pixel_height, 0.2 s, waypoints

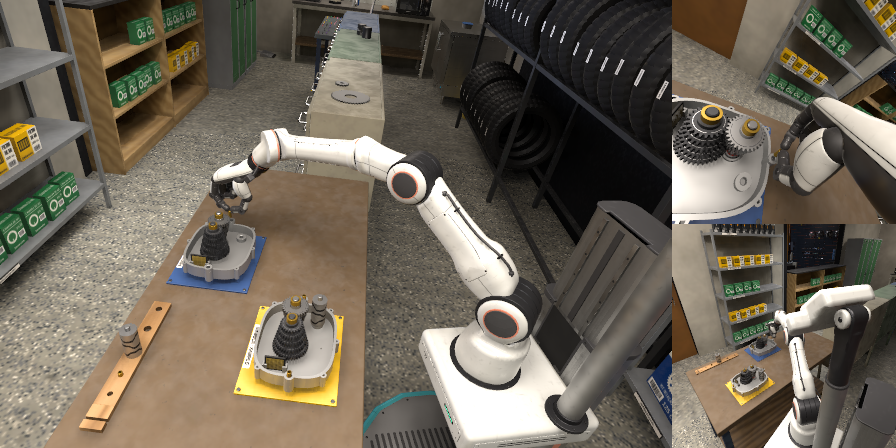R -255 741 1090, -4 100 2, -93 -4 37, 0, tips 24 53 154, 26 76 157, 9 64 89, -14 61 79, -31 59 72. Base. Camera 839, 6 57 82, 100 -10 0

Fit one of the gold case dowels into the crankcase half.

R231212089495500503501t501506497i501494496m500499501r500500500l501500500
